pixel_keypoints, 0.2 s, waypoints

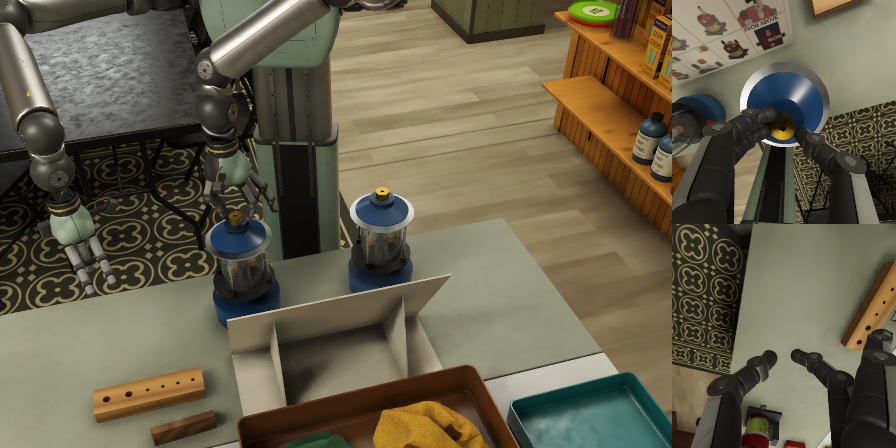R -516 82 1412, 2 78 63, 60 49 -63, 15, tips 0 -17 145, 23 96 135, 0 16 147, -23 103 129. L -207 -24 1413, 6 80 60, -99 -2 13, 25, tips 0 21 145, 23 -17 145, 0 -22 146, -23 -78 145. Base. Camera 1146, -2 -78 -63

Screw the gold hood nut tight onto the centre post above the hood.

R234490500247552500253565500t500500500i500504496m500501500r500500500 L386409497384487491409476506t500503500i500497500m500497500r500500500 B500500500
